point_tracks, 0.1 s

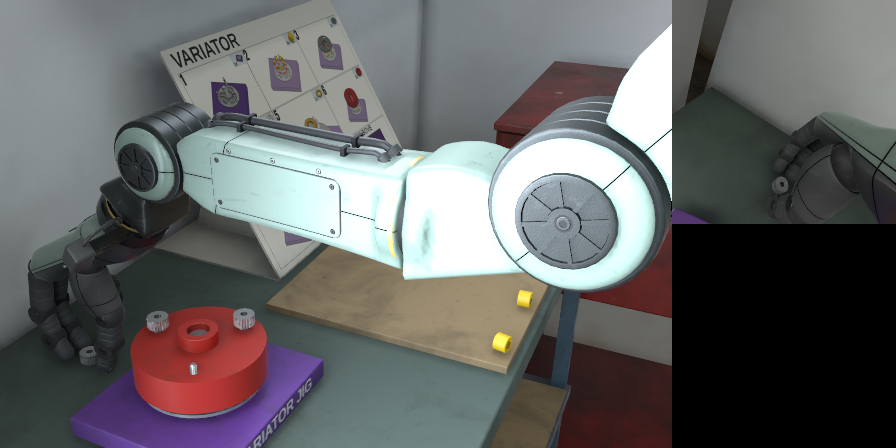R -251 126 799, 0 90 43, -84 -23 49, 28, tips 19 33 149, 31 79 150, 8 80 150, -13 48 79. Camera 1278, 0 -90 -43
0: (69.6, 241.5, 0.746)
1: (103.6, 354.3, 0.787)
2: (71.3, 339.7, 0.810)
3: (0.019, 0.033, 0.149)
4: (0.031, 0.079, 0.150)
5: (0.008, 0.080, 0.150)
6: (-0.013, 0.048, 0.079)

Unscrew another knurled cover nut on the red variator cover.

0: (69.2, 239.7, 0.746)
1: (103.4, 352.8, 0.786)
2: (71.0, 338.1, 0.810)
3: (0.020, 0.033, 0.149)
4: (0.031, 0.080, 0.150)
